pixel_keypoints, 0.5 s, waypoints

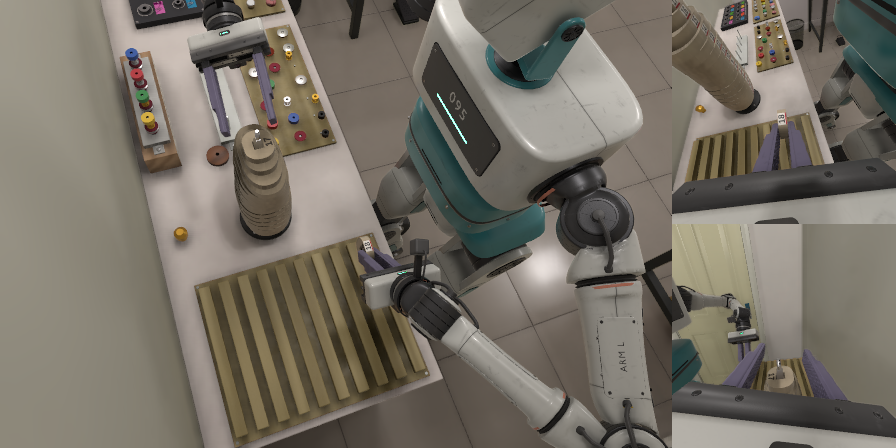R -147 -170 838, 25 95 -17, -97 26 3, 69. L 65 63 979, -32 -27 91, 94 -19 27, 15. Base. Camera 1057, 8 -39 -92

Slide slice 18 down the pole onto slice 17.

R405300443429393401389416461 L497578321471531334457528325 B500500500
